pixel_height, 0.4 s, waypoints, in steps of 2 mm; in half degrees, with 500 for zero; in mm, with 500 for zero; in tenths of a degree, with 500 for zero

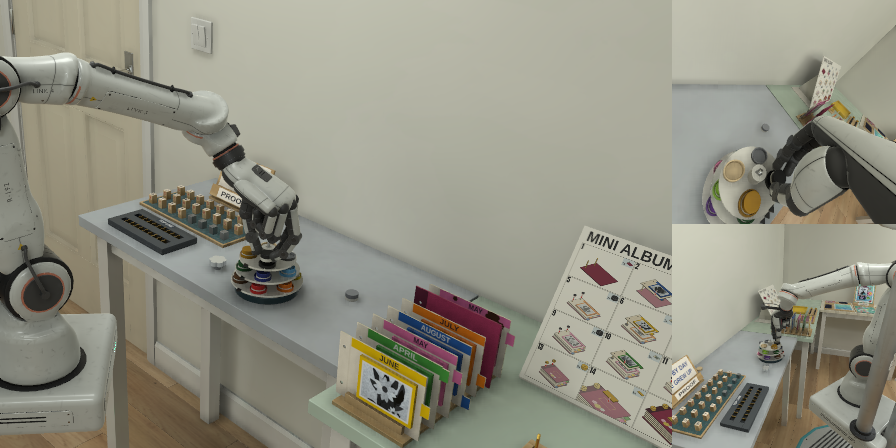R -83 679 1392, 0 100 0, 97 0 -26, 19, tips 21 44 177, 34 84 179, 9 85 178, -14 61 80, -31 59 73. Base. Camera 1595, 3 40 91, 100 -8 0

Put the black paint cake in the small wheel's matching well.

R267252452500500500485t501509498i499495499m501496499r500500500l501500500
